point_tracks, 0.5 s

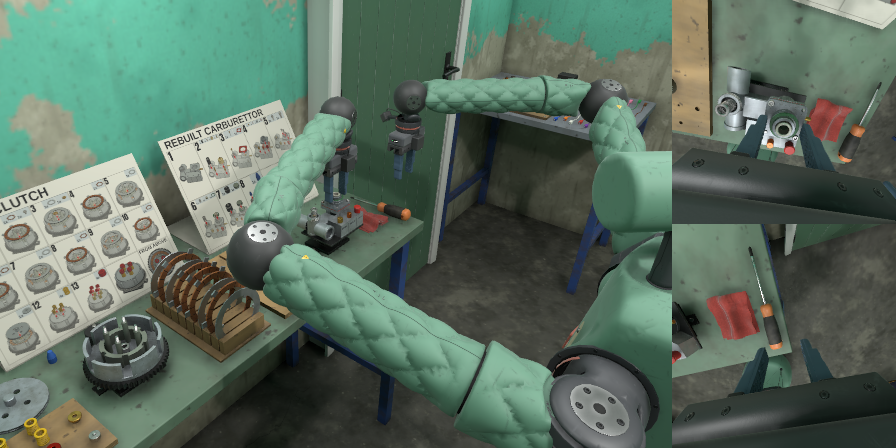R 186 -145 1513, -2 85 52, 63 -39 67, 46. L 0 -78 1406, -2 86 52, 62 -39 68, 46. Base. Camera 1626, 2 -86 -52
0: (406.4, 129.0, 1.451)
1: (395.9, 174.2, 1.491)
2: (408.9, 166.3, 1.535)
10: (336.1, 148.9, 1.344)
11: (342.7, 187.8, 1.429)
12: (326.7, 197.0, 1.383)
base: (0.000, 0.000, 0.000)

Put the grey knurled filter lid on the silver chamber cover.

0: (406.3, 129.0, 1.451)
1: (395.9, 174.2, 1.491)
2: (408.9, 166.3, 1.535)
10: (333.7, 135.9, 1.316)
11: (340.3, 176.3, 1.401)
12: (324.5, 185.6, 1.355)
